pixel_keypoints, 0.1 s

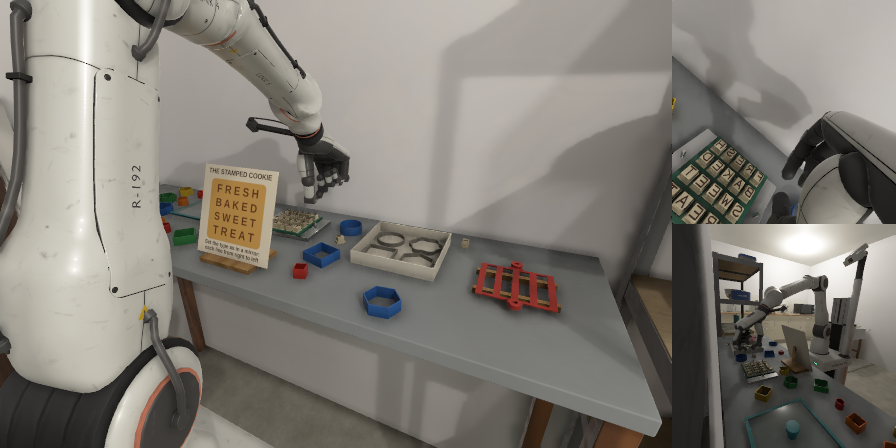R -46 -60 872, 3 92 40, 34 -38 86, 8, tips 24 45 155, 25 88 157, 9 62 105, -14 57 94, -30 55 84. Base. Camera 1189, -2 -92 -39

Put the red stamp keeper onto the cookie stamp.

R496400451495475453499470454t500500500i500500500m500500500r500500500l500500500 B500500500
